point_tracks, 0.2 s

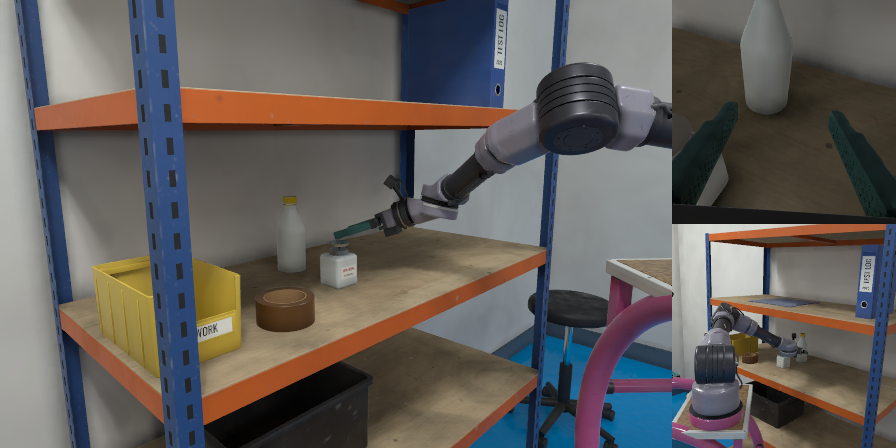R 26 18 1175, -86 28 43, 41 -15 90, 80. Camera 339, -1 -98 -18
0: (389.4, 216.5, 1.123)
1: (337.4, 233.9, 1.130)
2: (353.0, 227.1, 1.220)

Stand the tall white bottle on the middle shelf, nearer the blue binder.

0: (375.6, 218.1, 1.148)
1: (323.7, 232.2, 1.143)
2: (336.6, 224.9, 1.237)
